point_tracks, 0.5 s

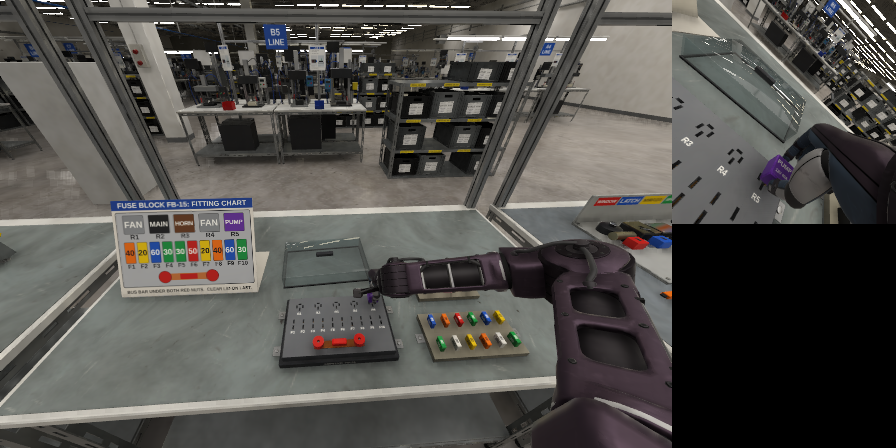R 105 199 630, 0 81 58, -6 -58 81, 11, tips 13 25 104, 12 59 105, 5 38 52, -8 35 47, -18 35 42. Base. Head -14 35. Camera 599, 0 -81 -58
0: (377.0, 263.5, 0.560)
1: (373.4, 298.3, 0.618)
2: (371.3, 289.2, 0.642)
3: (0.013, 0.025, 0.104)
4: (0.012, 0.059, 0.105)
5: (0.005, 0.038, 0.052)
6: (-0.008, 0.035, 0.047)
7: (-0.018, 0.035, 0.042)
base: (0.000, 0.000, 0.000)
head: (-0.251, 0.619)

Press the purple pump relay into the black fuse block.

0: (377.4, 267.4, 0.561)
1: (373.0, 299.7, 0.624)
2: (371.5, 293.6, 0.640)
3: (0.018, 0.062, 0.083)
4: (0.021, 0.016, 0.080)
6: (-0.008, 0.035, 0.048)
head: (-0.253, 0.619)
